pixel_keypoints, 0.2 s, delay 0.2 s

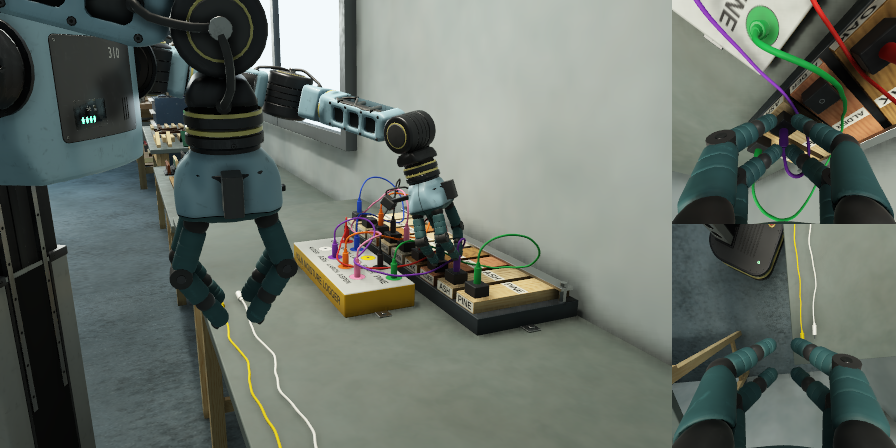R -87 64 486, -1 94 35, 97 -8 24, 14, tips 19 -15 131, 19 15 131, -19 15 132, -19 -15 131. L 193 51 991, 30 95 10, 50 -24 83, 14, tips 19 15 131, 19 -15 131, -19 -9 130, -19 9 130. Base. Camera 419, -2 -96 -27

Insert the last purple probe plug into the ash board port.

R396409501381615499425607502t500500501i500500500m500501500r500500500 L591445499611539499606545503t500500500i500499500m497509497r499490497 B500500500
